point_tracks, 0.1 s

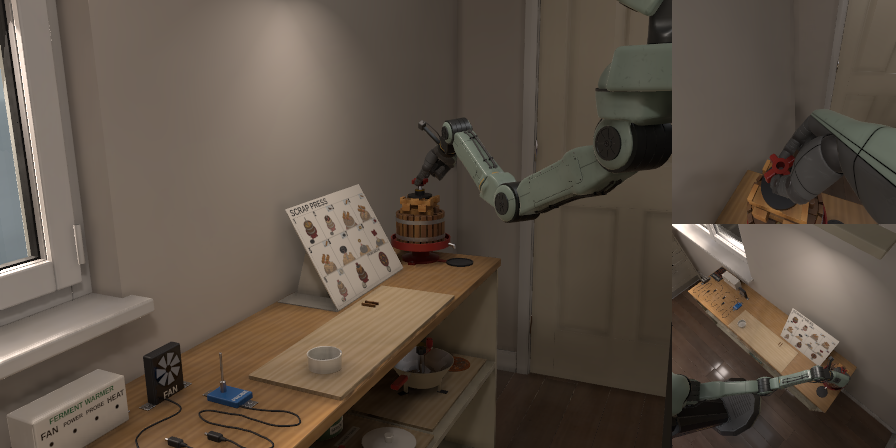R 276 -145 2129, -52 72 47, 47 -22 86, 14, tips 18 33 148, 21 78 150, 8 54 76, -14 51 67. Camera 1408, -4 -97 -22
0: (442.4, 149.5, 2.073)
1: (418.5, 179.0, 2.114)
2: (422.2, 177.4, 2.143)
3: (0.018, 0.033, 0.148)
4: (0.021, 0.078, 0.150)
5: (0.008, 0.054, 0.076)
6: (-0.014, 0.051, 0.067)

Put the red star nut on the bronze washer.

0: (442.7, 149.4, 2.075)
1: (418.9, 179.0, 2.117)
2: (422.6, 177.3, 2.145)
3: (0.019, 0.034, 0.148)
4: (0.020, 0.079, 0.150)
5: (0.008, 0.053, 0.077)
